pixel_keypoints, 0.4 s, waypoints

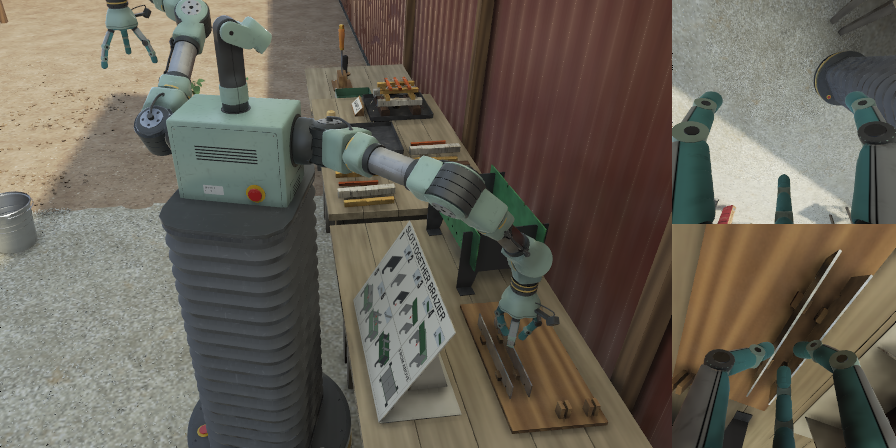R 432 273 1388, 2 84 55, -100 7 -7, 27, tips 0 -22 146, 18 10 147, -18 11 146. L -631 -507 1735, 1 84 55, 98 9 -17, 142, tips 0 82 147, 71 -41 147, -71 -41 147. Base. Camera 1075, -2 -83 -55

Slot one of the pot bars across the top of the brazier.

R683611503686666503665668503t500500500i499500500m500500500 L285190500 B500500500
